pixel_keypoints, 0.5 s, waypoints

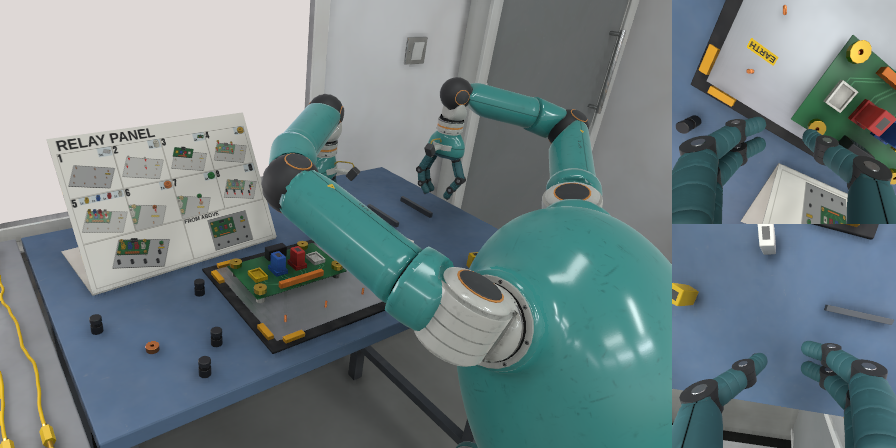R 249 -83 1307, -9 89 45, -77 -35 54, 34, tips 0 -26 146, 12 25 146, -12 25 147. L -39 -18 1190, -8 88 46, -40 39 -83, 37, tips 0 28 145, 12 -26 146, -12 -26 146. Base. Camera 623, 8 -89 -46

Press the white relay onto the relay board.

R609377499609452501592444498t500501499i500500500m500499499 L485411499476493499487479499t500499500i500500500m500500500 B397499366
